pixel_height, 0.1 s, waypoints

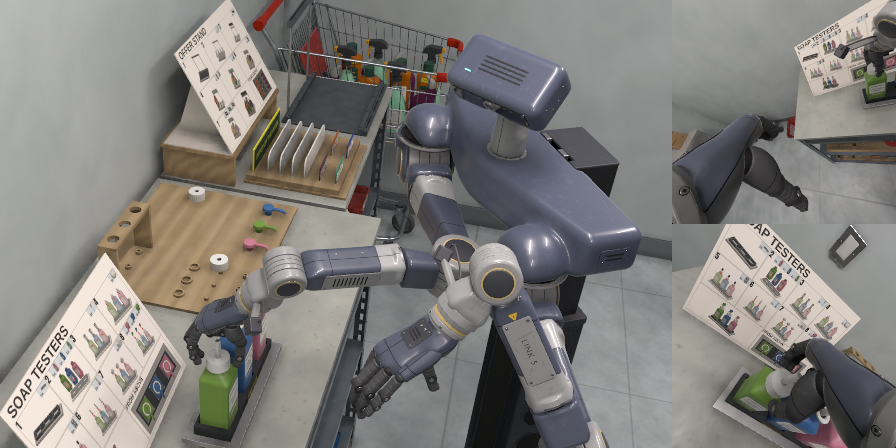R -142 1104 1144, 0 100 0, -98 0 17, 54, tips 14 13 124, 24 81 126, 6 82 126, -10 42 60, -22 40 54. L 143 906 888, 0 100 0, 96 0 29, 96, tips 15 12 123, 21 -106 124, 4 -106 125, -13 -107 122, -28 -104 102. Base. Camera 1286, 4 57 82, 100 -6 0

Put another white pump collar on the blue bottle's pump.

R216350199500500500501t499499500i501500500m500500500r500500504l500500504 L394391380500500500500 B500500500
